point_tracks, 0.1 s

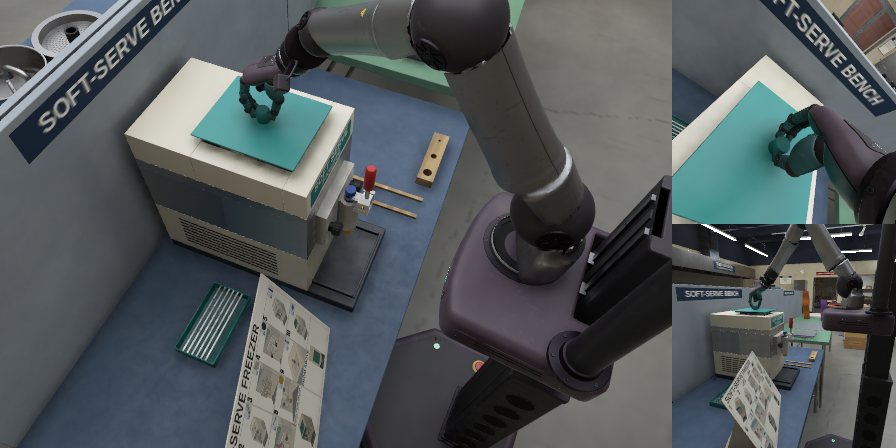R -145 -224 997, -5 55 83, -93 -33 16, 19, tips 16 29 124, 25 64 125, 7 63 125, -10 42 56, -22 42 51. Base. Camera 1188, 4 -55 -83
0: (257.9, 61.1, 0.897)
1: (271.4, 113.3, 0.994)
2: (253.4, 107.5, 1.000)
3: (0.016, 0.029, 0.124)
4: (0.025, 0.064, 0.125)
5: (0.007, 0.063, 0.125)
6: (-0.010, 0.042, 0.056)
7: (-0.022, 0.042, 0.051)
base: (0.000, 0.000, 0.000)

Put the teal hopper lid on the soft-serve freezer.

0: (257.8, 63.9, 0.901)
1: (268.2, 114.5, 1.000)
2: (256.9, 110.9, 1.003)
3: (0.018, 0.053, 0.116)
4: (0.022, 0.052, 0.121)
5: (0.006, 0.050, 0.120)
6: (-0.011, 0.042, 0.056)
7: (-0.021, 0.041, 0.052)
